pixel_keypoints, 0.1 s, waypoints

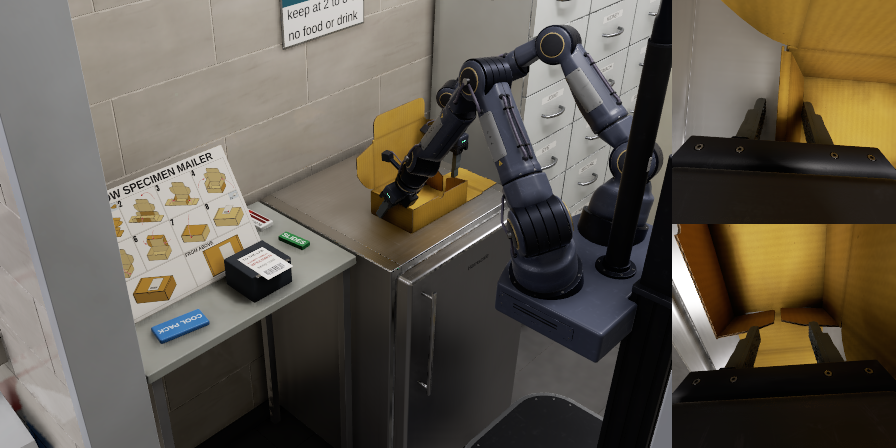R 309 -158 2197, 0 84 54, -68 -40 61, 59. L 140 -40 2100, -34 51 79, 73 -38 57, 43. Base. Camera 1122, -2 -85 -53

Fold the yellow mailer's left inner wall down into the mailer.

R609364504619429502596413505 L566441500552475495545481505 B500500500
